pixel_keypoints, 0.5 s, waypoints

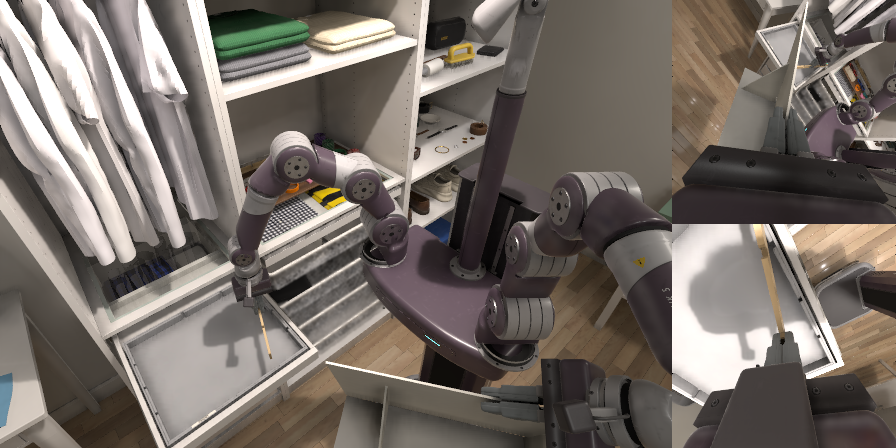R -216 233 1088, 5 76 65, 94 -25 22, 5. L 204 227 500, -61 26 75, 16 -88 44, 7. Base. Camera 959, -4 -78 -63

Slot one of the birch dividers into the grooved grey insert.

R363627452373672454378667455 L761776499657749496657775502 B500500500
